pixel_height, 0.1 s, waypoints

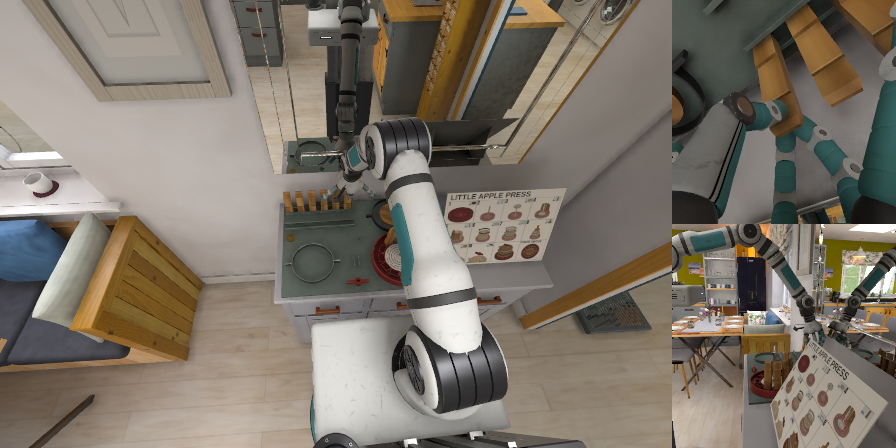R 51 883 751, -3 94 34, -7 -34 94, 8, tips 0 -9 145, 104 -34 136, 6 11 146, -6 12 145, -101 -33 139. Base. Camera 1017, 0 83 55, 100 0 0

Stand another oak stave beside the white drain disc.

R347189135500500500502t500524482i490503507m487479483r512480484l506502503 B500500500
